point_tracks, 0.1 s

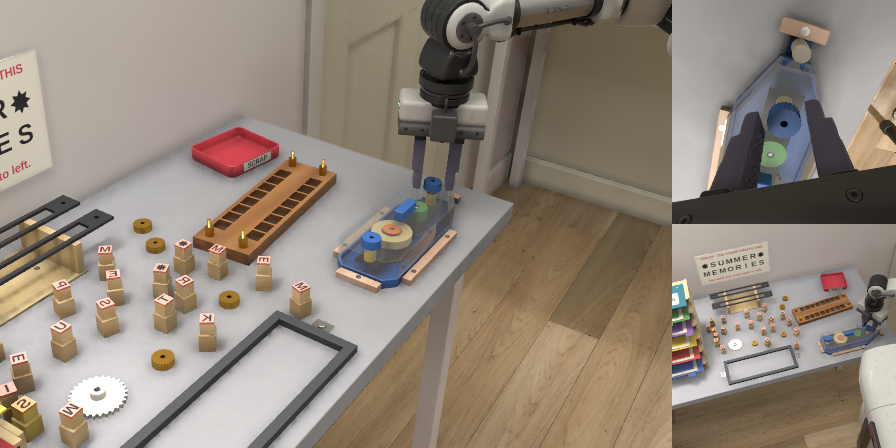R 133 -62 1133, -5 84 53, 100 7 -1, 33. Camera 602, 5 -85 -53
0: (443.1, 96.2, 1.069)
1: (413.0, 176.5, 1.134)
2: (451.8, 179.1, 1.133)

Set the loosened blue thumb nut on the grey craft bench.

0: (442.9, 96.2, 1.069)
1: (414.9, 172.3, 1.144)
2: (450.2, 183.3, 1.123)
